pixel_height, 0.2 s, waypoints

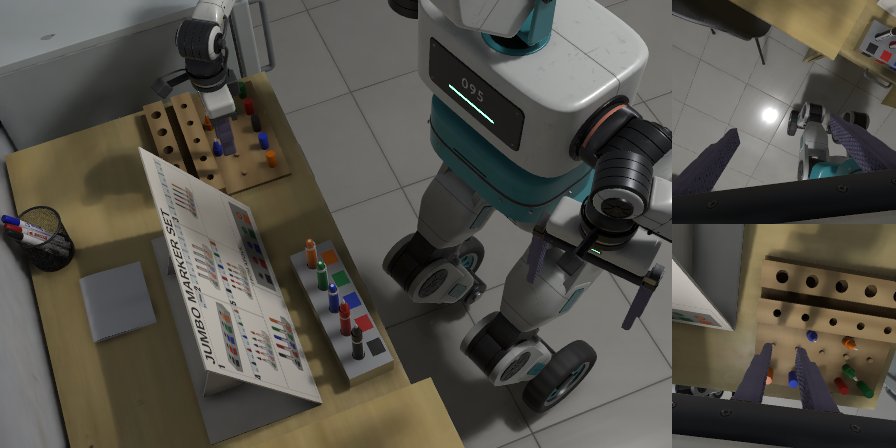R -283 1299 1040, 0 100 0, -36 1 93, 34. L 269 1092 584, 0 100 0, -84 0 54, 128. Base. Camera 1398, -5 84 55, 100 6 0

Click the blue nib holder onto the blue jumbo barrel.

R216130087501500501500 L580294306 B500500500
